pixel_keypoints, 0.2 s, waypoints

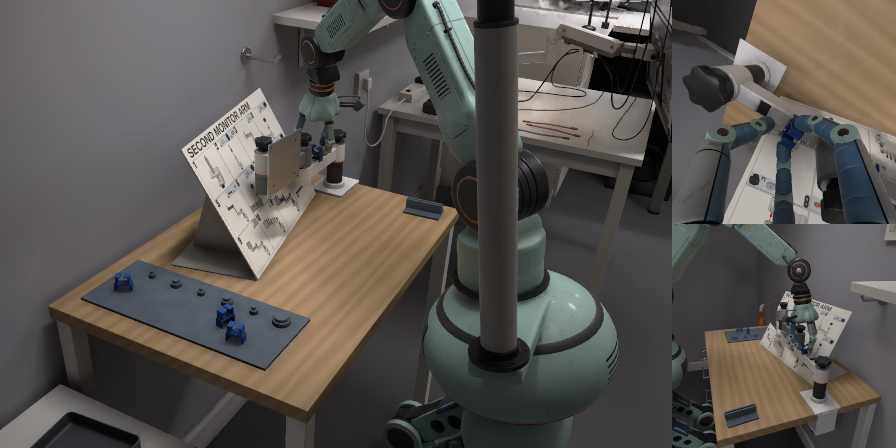R -42 -189 1587, -5 76 65, -48 55 -68, 27, tips 0 -21 146, 19 11 147, -19 10 147. Base. Camera 1529, 5 -88 -48

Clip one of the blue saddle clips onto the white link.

R480316503485377498478387504t500500500i489499496m510499497 B500500500
